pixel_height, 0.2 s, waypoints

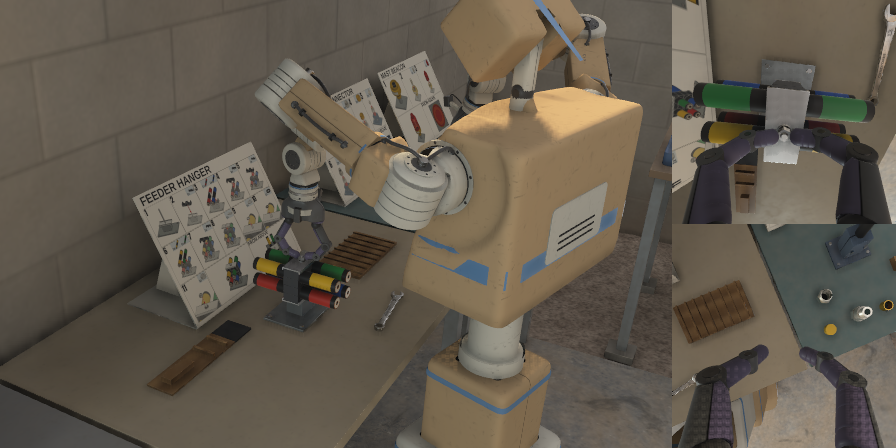R 309 651 1782, -21 94 27, 80 0 60, 34, tips 0 -26 146, 0 25 146. L -44 768 1449, 0 100 0, 95 0 -32, 10, tips 0 14 129, 0 -13 131. Base. Camera 894, 2 43 90, 100 -4 0

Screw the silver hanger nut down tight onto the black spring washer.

R450158243500500500499t500500500i500499500 L301259126500499500508t500504501i500497500 B500500500
